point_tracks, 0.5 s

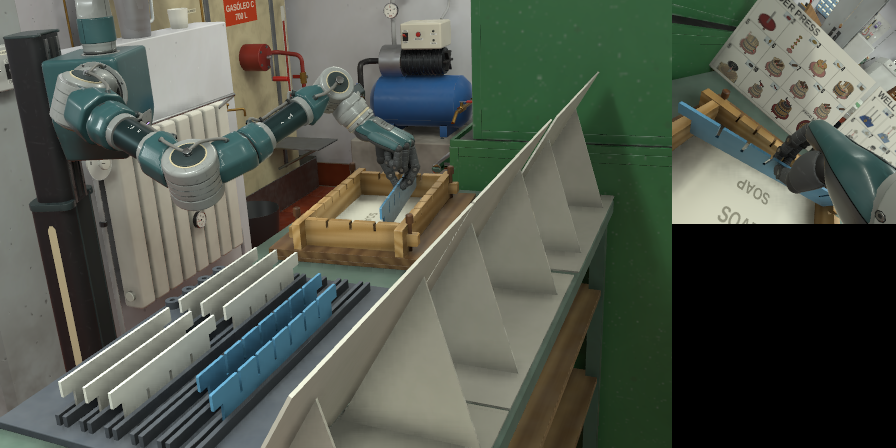R 126 -82 1536, 17 93 32, 94 -4 -35, 0, tips 15 39 124, 24 53 126, 6 53 125, -10 43 56, -22 42 51. Base. Camera 551, -7 -94 -34
0: (390.7, 120.8, 1.497)
1: (394.6, 181.1, 1.539)
2: (404.5, 180.4, 1.532)
3: (0.015, 0.039, 0.124)
4: (0.024, 0.053, 0.126)
5: (0.006, 0.053, 0.125)
6: (-0.010, 0.043, 0.056)
7: (-0.022, 0.042, 0.051)
base: (0.000, 0.000, 0.000)

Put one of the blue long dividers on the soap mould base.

0: (391.3, 123.6, 1.500)
1: (394.9, 183.9, 1.542)
2: (404.8, 183.5, 1.534)
3: (0.016, 0.052, 0.119)
4: (0.023, 0.046, 0.123)
5: (0.006, 0.048, 0.123)
6: (-0.010, 0.044, 0.055)
7: (-0.021, 0.042, 0.051)
